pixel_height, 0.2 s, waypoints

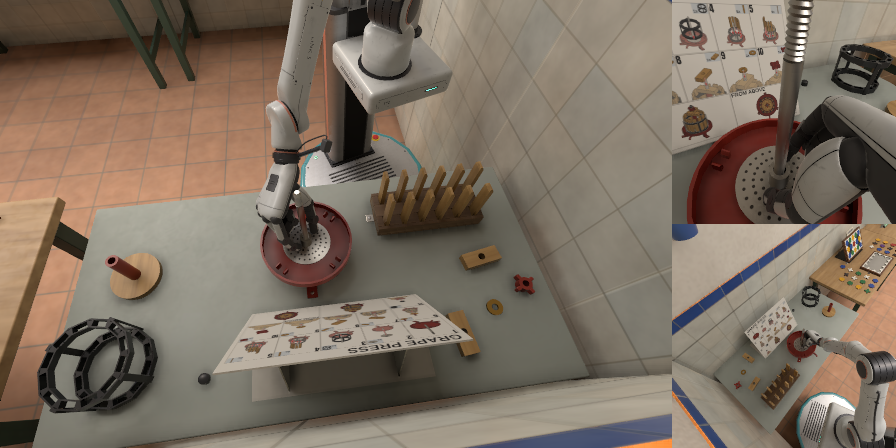R -82 724 359, 37 88 -30, -62 0 -79, 24, tips 21 35 176, 22 98 178, 9 62 94, -14 60 83, -31 58 76. Base. Camera 806, 0 88 48, 100 0 0

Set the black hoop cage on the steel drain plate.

R301233090500500500502t500498500i500502500m500499510r500498507l500499504
